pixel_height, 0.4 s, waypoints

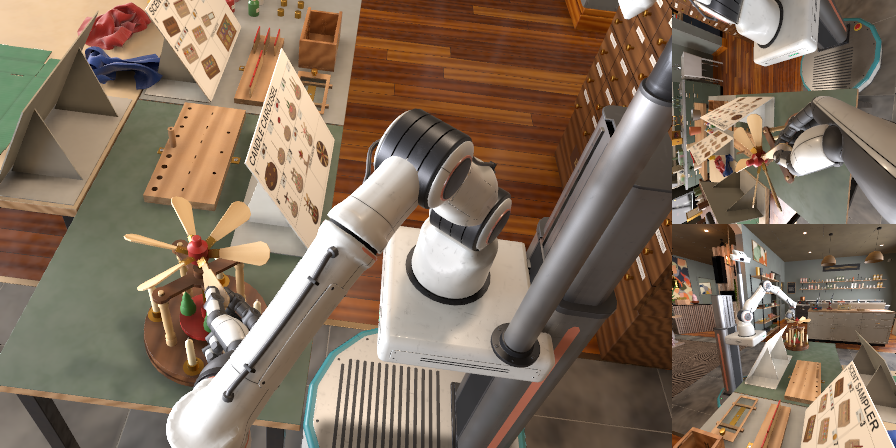R -119 792 550, -50 11 86, 62 74 27, 0, tips 23 58 176, 30 80 177, 5 76 175, -14 57 94, -30 56 85. Base. Camera 1059, 6 74 67, 100 -9 0

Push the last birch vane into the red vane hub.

R217297263498500500500t500505499i500497499m500497499r500500500l500500499 B500500500
